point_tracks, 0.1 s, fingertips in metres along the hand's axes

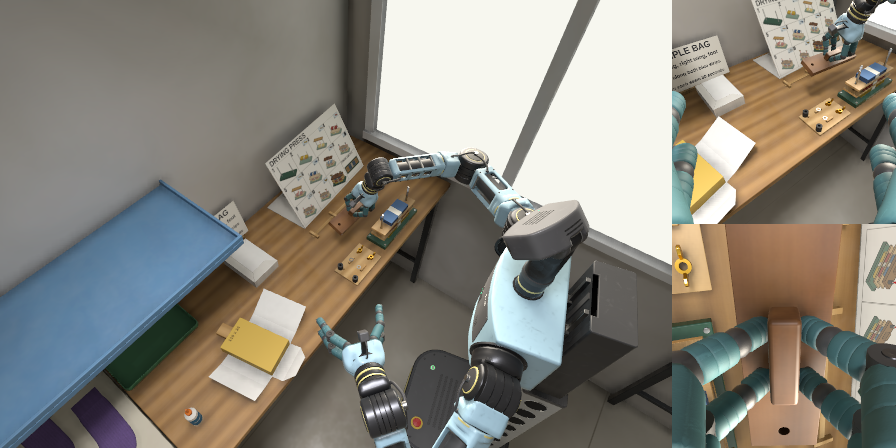R 69 -54 1406, -29 46 84, -73 -68 12, 11, tips 19 -13 130, 19 14 131, -19 14 131, -19 -14 130. L 33 215 885, -22 -52 83, 97 -18 14, 112, tips 19 66 131, 19 -66 131, -19 -66 131, -19 66 131. Base. Camera 1231, -1 -62 -78
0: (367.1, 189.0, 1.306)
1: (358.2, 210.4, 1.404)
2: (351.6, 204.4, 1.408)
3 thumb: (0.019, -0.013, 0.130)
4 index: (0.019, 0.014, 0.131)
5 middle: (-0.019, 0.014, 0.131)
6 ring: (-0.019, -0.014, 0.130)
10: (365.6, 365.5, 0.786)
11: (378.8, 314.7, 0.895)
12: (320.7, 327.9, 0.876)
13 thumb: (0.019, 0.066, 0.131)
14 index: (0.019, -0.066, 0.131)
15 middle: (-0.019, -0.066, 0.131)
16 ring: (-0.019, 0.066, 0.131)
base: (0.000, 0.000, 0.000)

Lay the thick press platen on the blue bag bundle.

0: (382.7, 178.0, 1.297)
1: (373.8, 199.7, 1.397)
2: (369.3, 196.0, 1.400)
3 thumb: (0.019, 0.007, 0.121)
4 index: (0.019, -0.016, 0.113)
5 middle: (-0.019, -0.015, 0.114)
6 ring: (-0.019, 0.015, 0.114)
10: (365.6, 365.4, 0.786)
11: (378.7, 314.7, 0.895)
12: (320.7, 327.9, 0.876)
